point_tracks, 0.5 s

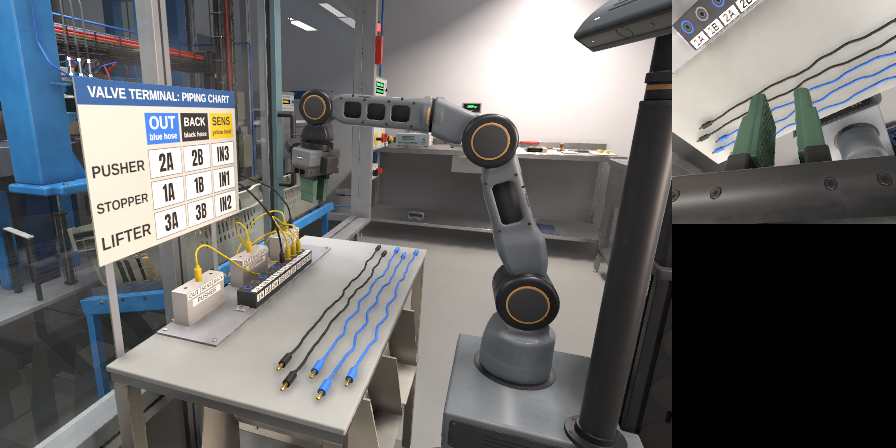R -50 -63 923, -9 94 32, 66 -18 73, 19. Base. Camera 408, 1 -97 -26
0: (316.5, 139.2, 0.885)
1: (306.1, 195.5, 0.908)
2: (318.7, 193.1, 0.937)
base: (0.000, 0.000, 0.000)

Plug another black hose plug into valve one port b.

0: (303.2, 136.3, 0.837)
1: (300.0, 197.1, 0.834)
2: (317.9, 195.6, 0.852)
